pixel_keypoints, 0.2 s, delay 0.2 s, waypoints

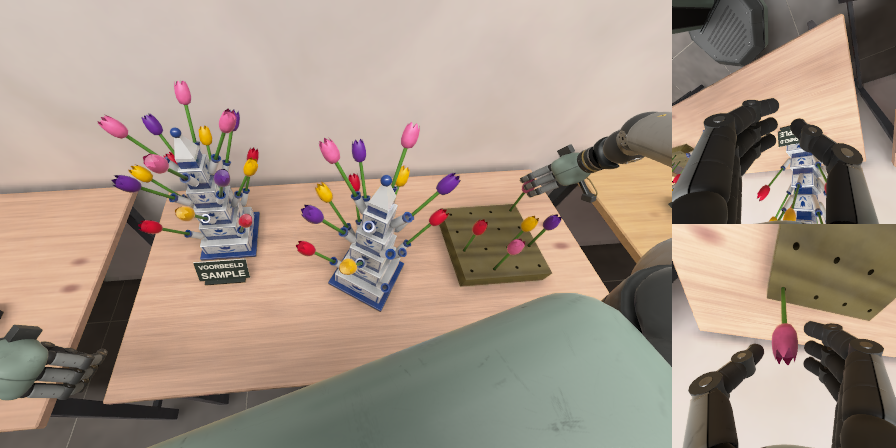R 589 -120 860, -18 21 96, -91 34 -24, 44, tips 0 -32 145, 23 30 146, 0 30 147, -23 30 147. L -440 241 510, 20 40 89, -89 -31 34, 14, tips 0 16 145, 23 -15 146, 0 -15 147, -23 -15 147. Base. Head -19 55. Camera 832, 0 -57 -82

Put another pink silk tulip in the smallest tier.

R735419513705436512686447510t500501500i500500500m500500500r500499500 L162709499241698501253714498t500501499i500500500m500499500r500499501 B500500500
